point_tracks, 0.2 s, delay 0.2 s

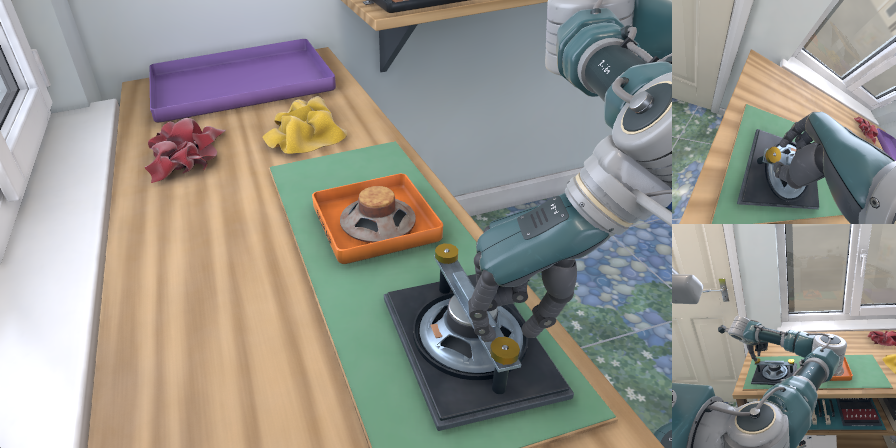R 169 100 531, 7 81 59, -100 2 8, 13, tips 12 30 124, 17 69 125, 6 45 63, -10 43 56, -22 42 51. Camera 521, -8 -80 -59
0: (529.0, 226.8, 0.461)
1: (529.2, 327.4, 0.530)
2: (494.2, 327.6, 0.533)
3: (0.012, 0.030, 0.124)
4: (0.017, 0.069, 0.125)
5: (0.006, 0.045, 0.063)
6: (-0.010, 0.043, 0.056)
7: (-0.022, 0.042, 0.051)

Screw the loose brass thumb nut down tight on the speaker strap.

0: (578.0, 167.5, 0.434)
1: (587.7, 280.9, 0.502)
2: (518.9, 281.6, 0.508)
3: (0.014, 0.010, 0.125)
4: (0.016, 0.086, 0.126)
5: (0.006, 0.045, 0.071)
6: (-0.010, 0.041, 0.062)
7: (-0.021, 0.039, 0.056)
